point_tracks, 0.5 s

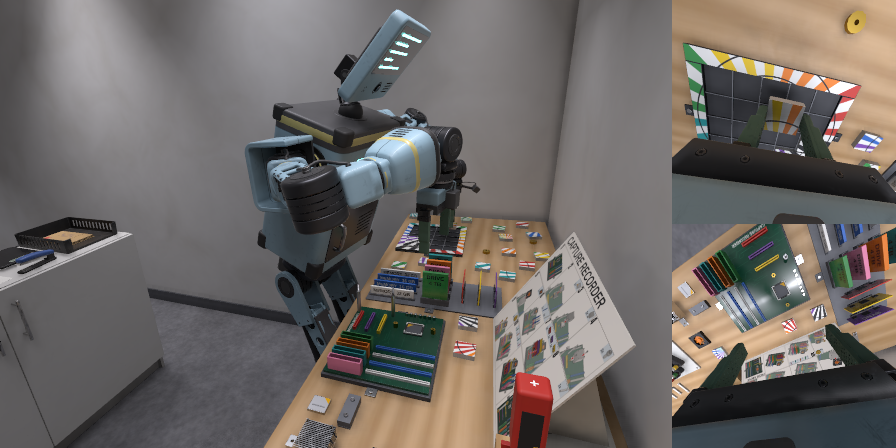R 220 32 839, 5 94 34, 57 -31 76, 110. L 449 -7 1470, 6 94 34, -37 33 -87, 46. Base. Camera 602, -6 -94 -34
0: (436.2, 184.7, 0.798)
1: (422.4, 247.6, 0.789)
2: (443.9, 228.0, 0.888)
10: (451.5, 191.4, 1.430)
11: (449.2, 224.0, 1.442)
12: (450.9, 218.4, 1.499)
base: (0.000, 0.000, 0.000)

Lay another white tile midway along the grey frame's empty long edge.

0: (435.9, 184.7, 0.798)
1: (422.1, 247.5, 0.789)
2: (443.7, 227.9, 0.888)
10: (451.4, 191.3, 1.430)
11: (449.2, 223.5, 1.445)
12: (450.7, 218.7, 1.495)
base: (0.004, 0.021, 0.004)
